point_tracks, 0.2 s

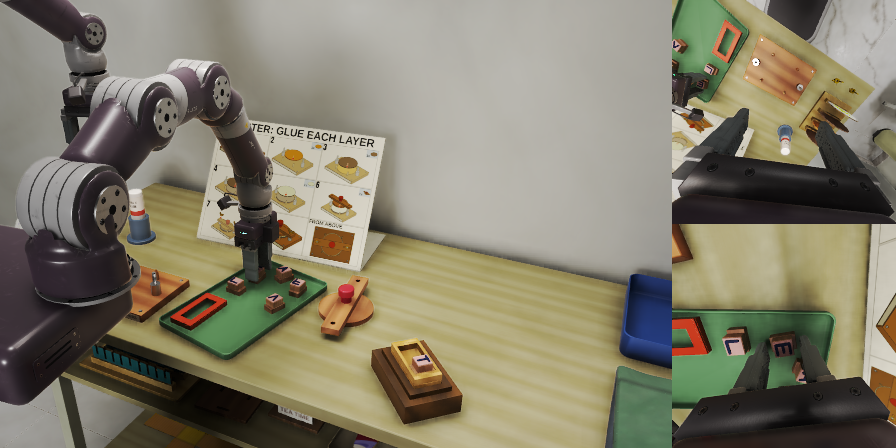R -165 96 1344, -1 90 44, 42 -39 82, 44. L -452 -141 1216, -1 90 44, -99 -6 11, 94. Base. Camera 715, 1 -90 -44
0: (254.9, 217.1, 1.291)
1: (249.7, 274.8, 1.318)
2: (265.1, 261.3, 1.370)
10: (90.8, 88.4, 1.163)
11: (72.9, 148.5, 1.222)
12: (129.2, 151.5, 1.210)
base: (0.000, 0.000, 0.000)

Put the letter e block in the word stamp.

0: (254.7, 217.0, 1.292)
1: (254.5, 270.3, 1.334)
2: (260.2, 265.3, 1.354)
10: (90.9, 88.4, 1.163)
11: (73.0, 148.5, 1.222)
12: (129.3, 151.5, 1.210)
